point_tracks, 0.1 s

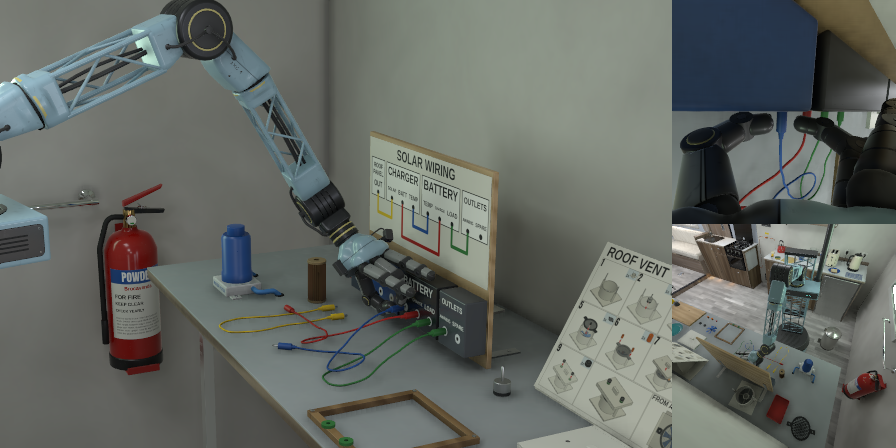R 130 173 2178, 59 80 -12, 35 -39 -85, 24, tips 0 -25 157, 30 124 158, 0 22 160, -30 121 161. Camera 780, 0 -97 -25
0: (363.0, 259.9, 2.193)
1: (392.9, 309.1, 2.197)
2: (401.4, 302.3, 2.160)
3: (0.000, -0.025, 0.157)
4: (0.030, 0.124, 0.158)
5: (0.000, 0.022, 0.160)
6: (-0.030, 0.121, 0.161)

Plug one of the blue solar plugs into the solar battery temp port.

0: (359.5, 262.0, 2.189)
1: (391.6, 309.8, 2.195)
2: (400.0, 302.9, 2.158)
3: (0.000, -0.025, 0.158)
4: (0.030, 0.125, 0.157)
5: (0.000, 0.023, 0.160)
6: (-0.030, 0.125, 0.157)
